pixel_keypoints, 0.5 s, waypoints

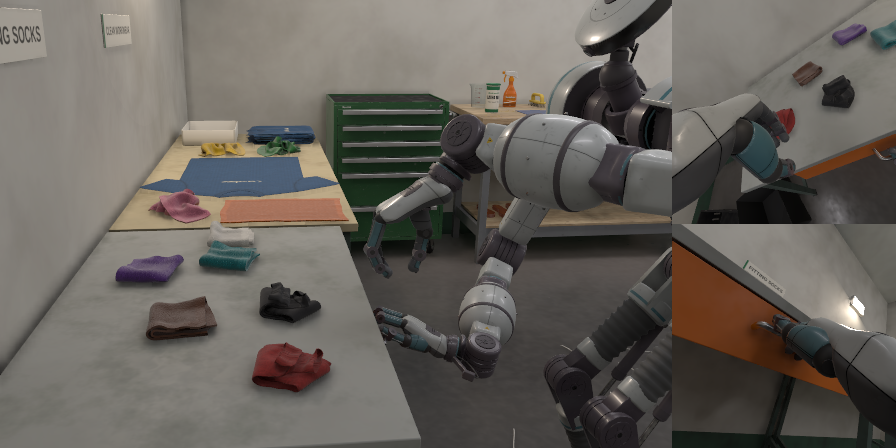R 94 303 1512, -89 42 18, -44 -90 -6, 0, tips 83 118 98, 33 101 130, 7 106 137. L 117 73 1164, 0 95 30, 98 -6 19, 34, tips 21 -31 153, 30 -85 154, 6 -85 155. Base. Camera 1394, 1 -95 -30

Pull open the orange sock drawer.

R584660501542694501538683501t501499501i499499500m500498500 L564464500577556500547559500t500500500i500500500m500500500 B500500500
